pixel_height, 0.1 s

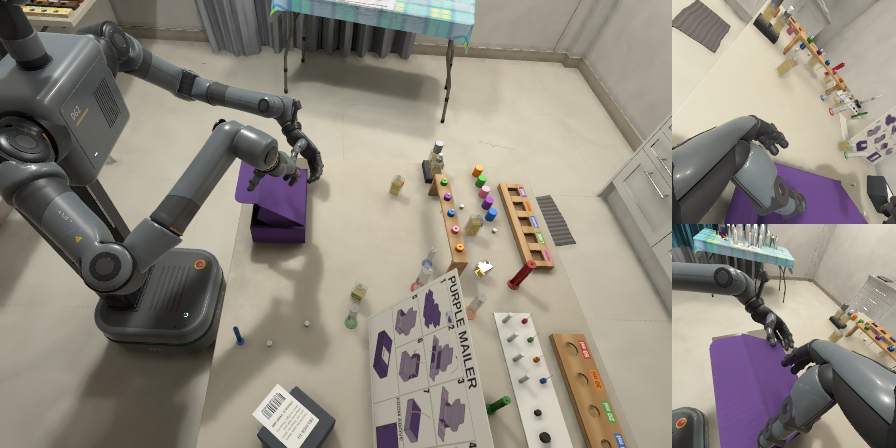R -131 747 699, -34 94 9, 71 20 67, 90, tips 17 -7 124, 28 100 125, 6 100 125, -17 100 121. L -44 852 839, -9 21 -97, -82 -57 -5, 67, tips 17 -5 123, 27 -88 125, 6 -88 124, -16 -88 121. Base. Camera 941, 5 80 60, 100 -6 0

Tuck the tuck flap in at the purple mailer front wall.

R265169203487515489506t500496499i501504499m500505500r499504500 L304170089500500499499t499499500i500501500m500501500r500500500 B500500500
